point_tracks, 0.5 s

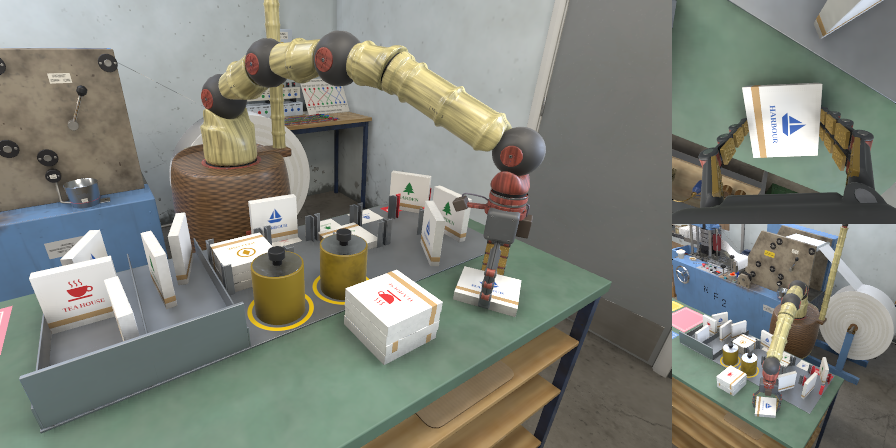R 309 127 755, 0 90 43, 47 -38 80, 105. Base. Camera 456, 1 -90 -43
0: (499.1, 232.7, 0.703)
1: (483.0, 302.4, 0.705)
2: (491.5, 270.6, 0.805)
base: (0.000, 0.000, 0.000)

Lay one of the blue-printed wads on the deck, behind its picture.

0: (502.8, 215.7, 0.689)
1: (486.3, 285.5, 0.695)
2: (494.3, 257.3, 0.787)
